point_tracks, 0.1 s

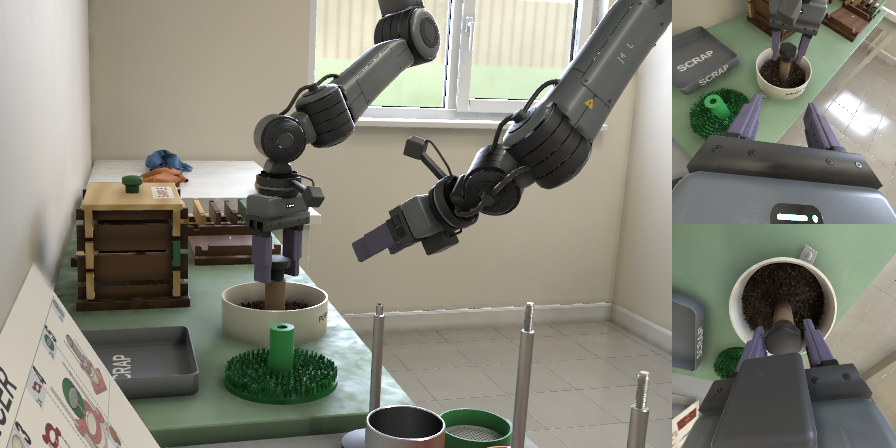R -93 74 1230, -4 98 20, 64 -13 76, 53. L 60 30 1086, -65 40 64, 66 -12 74, 60. Base. Camera 1231, 4 -98 -20
0: (277.5, 194.5, 1.207)
1: (259.3, 274.1, 1.203)
2: (291.9, 265.9, 1.258)
10: (442.0, 208.6, 1.009)
11: (395.6, 240.8, 1.116)
12: (359.7, 248.8, 1.057)
base: (0.000, 0.000, 0.000)

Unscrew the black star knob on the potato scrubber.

0: (277.3, 194.4, 1.208)
1: (259.3, 274.1, 1.203)
2: (291.6, 265.9, 1.259)
10: (441.9, 208.6, 1.009)
11: (395.5, 240.7, 1.116)
12: (359.6, 248.7, 1.057)
